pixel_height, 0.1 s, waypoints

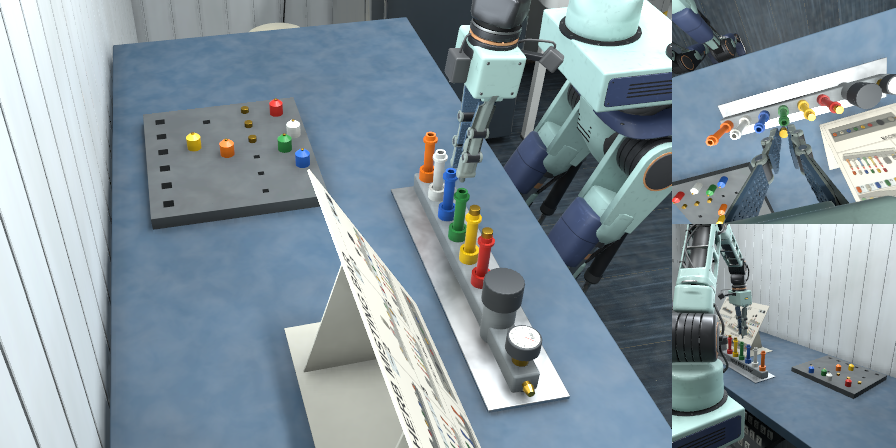R 177 654 966, -11 99 -2, 19 0 -98, 14. Base. Camera 834, 0 62 78, 100 1 0

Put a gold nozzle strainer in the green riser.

R465164170499498500496 B501500500
